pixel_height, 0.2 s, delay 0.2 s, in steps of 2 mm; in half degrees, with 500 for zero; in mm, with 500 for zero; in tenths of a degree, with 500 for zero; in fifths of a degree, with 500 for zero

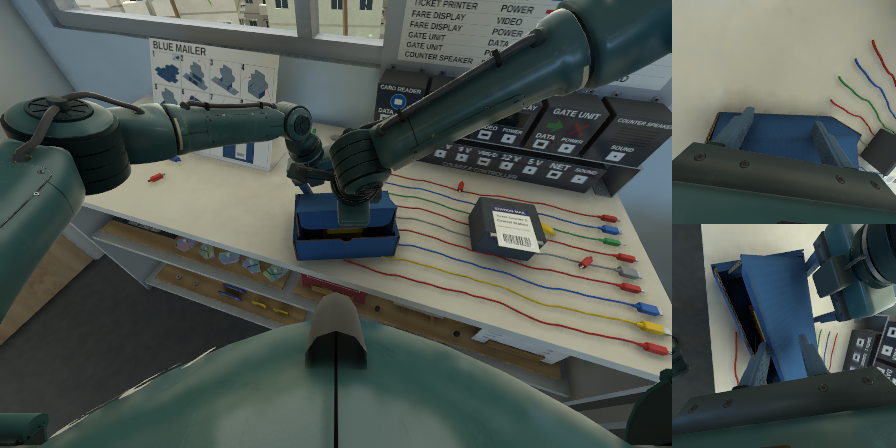R 24 375 360, -2 87 49, -3 -49 87, 40. L -15 449 475, 32 94 8, 94 -33 2, 80. Base. Head 0 50. Camera 1258, 0 77 64, 100 0 0

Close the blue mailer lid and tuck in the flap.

R347213434492500499499 L330194404499501500501
